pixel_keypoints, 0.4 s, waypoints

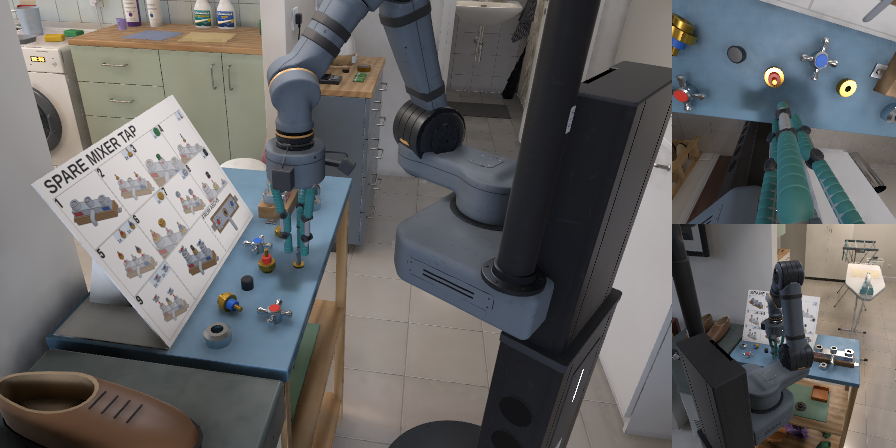R -70 38 969, -1 86 50, -70 -37 61, 20. Base. Camera 563, 2 -87 -50

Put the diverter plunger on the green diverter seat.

R461457512469549511454536510
